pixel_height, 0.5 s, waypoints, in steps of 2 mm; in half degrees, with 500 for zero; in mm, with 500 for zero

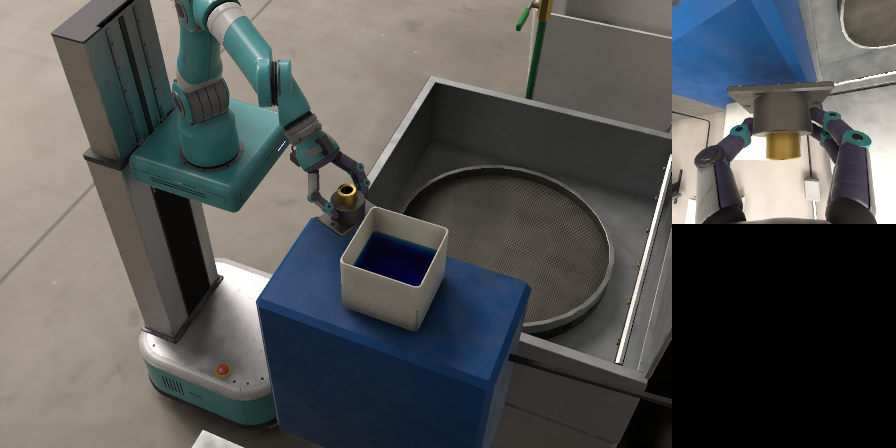R -13 922 920, 50 70 -51, 72 0 70, 50, tips 0 -35 122, 10 30 123, -10 30 123. Camera 2112, -3 73 69, 100 4 0

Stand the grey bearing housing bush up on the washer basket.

R418162570500496500485t500529492i500476494m500477494
